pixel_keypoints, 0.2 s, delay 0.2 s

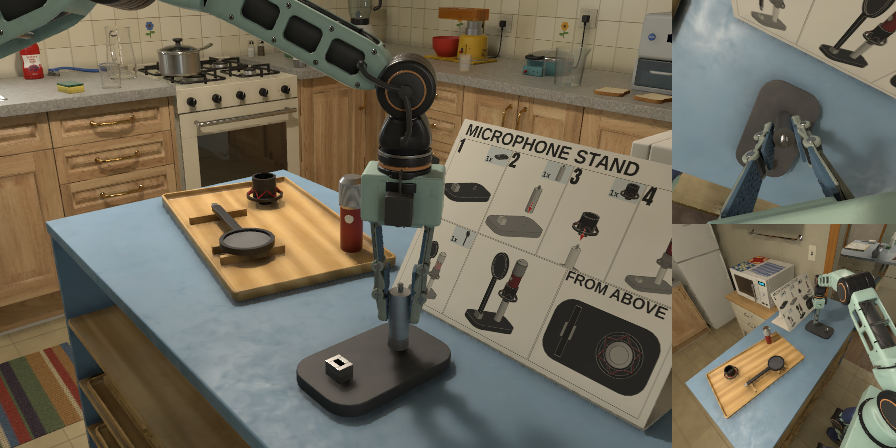R 82 103 824, 1 92 38, 98 7 -20, 27. Base. Camera 490, 0 -93 -37

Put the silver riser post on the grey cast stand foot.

R564493500557615504564627494 B500500500
